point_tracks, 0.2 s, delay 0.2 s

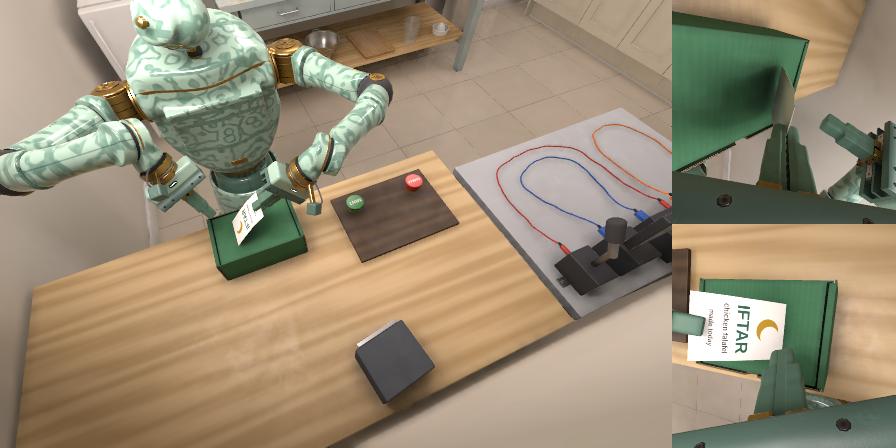R -290 -28 715, 44 58 68, -73 68 -11, 0. L -178 -42 727, -77 47 43, -58 -24 -78, 0. Base. Camera 752, -3 -54 -84
0: (165.1, 174.6, 0.633)
1: (211.3, 207.9, 0.716)
2: (204.5, 213.8, 0.714)
10: (294.8, 177.0, 0.675)
11: (254.6, 203.6, 0.719)
12: (261.3, 206.0, 0.734)
base: (0.000, 0.000, 0.000)

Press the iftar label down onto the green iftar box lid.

0: (191.2, 191.0, 0.669)
1: (232.7, 220.4, 0.752)
2: (226.4, 226.2, 0.750)
10: (302.8, 186.1, 0.710)
11: (264.0, 211.1, 0.753)
12: (270.2, 213.3, 0.769)
